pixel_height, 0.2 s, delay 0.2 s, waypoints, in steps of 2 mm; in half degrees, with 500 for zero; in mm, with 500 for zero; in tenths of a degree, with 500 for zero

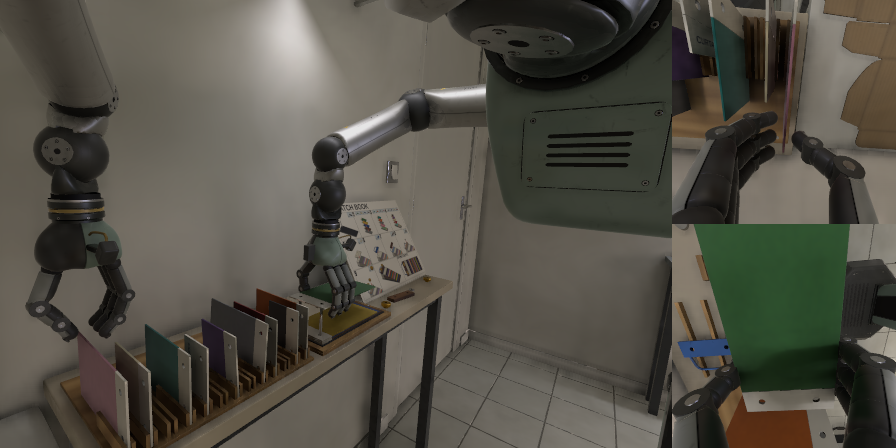R -19 270 700, -1 100 2, 77 2 -63, 83, tips 0 -53 145, 23 47 146, 0 48 146, -23 48 146. L -338 219 439, 1 100 0, -63 1 -78, 17, tips 0 18 144, 23 -16 147, 0 -16 147, -23 -17 146. Base. Camera 1166, 1 14 99, 100 -5 0

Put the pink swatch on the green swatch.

R321304443500500500485t500526498i500486500m500486500r500485500 L085328470500500499499t500500500i500500500m500502500r500501500 B500500500
